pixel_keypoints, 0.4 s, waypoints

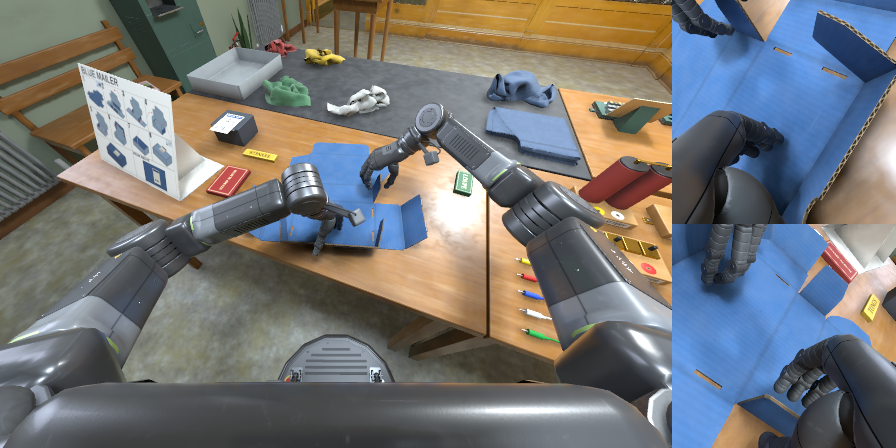R 128 -119 681, 0 57 82, -100 -3 2, 37, tips 15 21 124, 21 72 126, 4 73 125, -13 73 122, -28 75 109. L -21 35 590, -14 75 65, -46 53 -71, 96, tips 15 12 123, 20 -104 125, 4 -106 125, -13 -106 122, -28 -101 104. Base. Head 0 53. Camera 548, 0 -57 -82

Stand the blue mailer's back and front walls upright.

R549391499548440500533440499t500505500i500494500m500495500r500495500l500495500 L497463499480539500501501499t500500499i500498500m500500500r500500500l499497498 B500500500 E501499
